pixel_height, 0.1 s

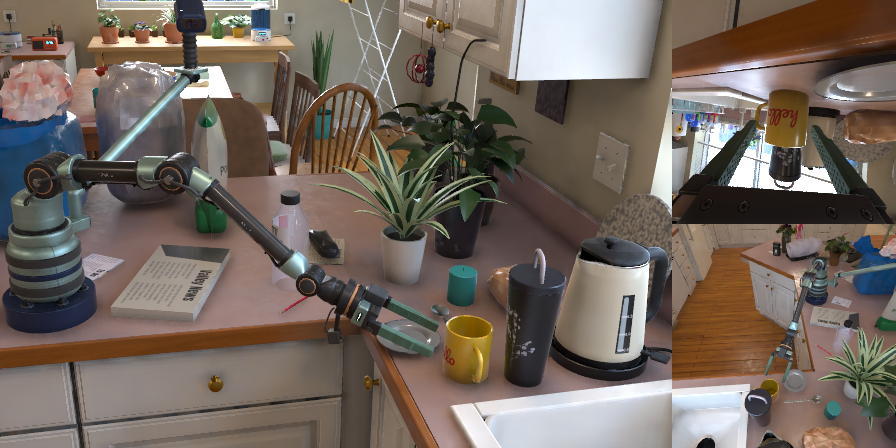R 182 675 1124, 91 35 -22, 23 1 97, 80. Camera 743, 1 38 92, 100 -2 0

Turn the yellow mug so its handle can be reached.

R431335071500500499500
